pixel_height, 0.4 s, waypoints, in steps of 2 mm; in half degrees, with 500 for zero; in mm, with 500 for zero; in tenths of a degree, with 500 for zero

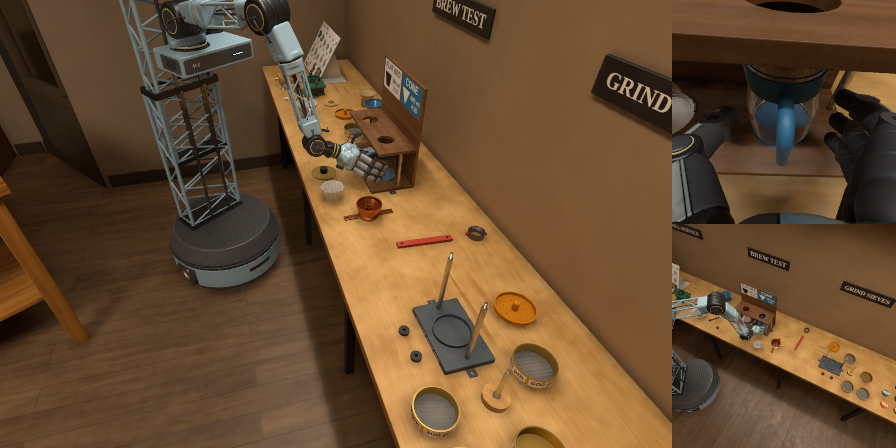R 157 865 1446, 87 45 21, 25 -1 -97, 114, tips 0 -70 176, 30 67 178, 0 67 178, -30 67 178. Base. Camera 1738, 0 63 77, 100 0 0

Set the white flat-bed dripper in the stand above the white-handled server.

R355155450508510518512t500493500i500508500m500507500r500508500 B500500501
